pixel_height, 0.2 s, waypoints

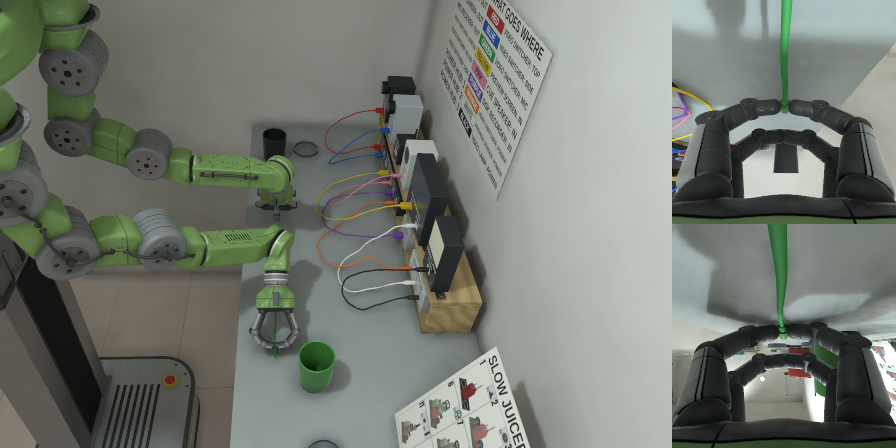R -50 1054 693, 6 60 -80, 100 0 8, 6, tips 18 -11 130, 18 11 131, -18 5 129, -18 -5 129. L -88 1031 1193, -3 85 53, -100 0 -6, 6, tips 19 11 131, 18 -11 131, -18 -5 130, -18 5 129. Base. Camera 1070, 6 68 73, 100 -9 0

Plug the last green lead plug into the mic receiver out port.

R274350016501500500494t501516489i500475482m500478483r500521483 L276202040501500501494t500493496i502513492m500510494r500490494 B499499500
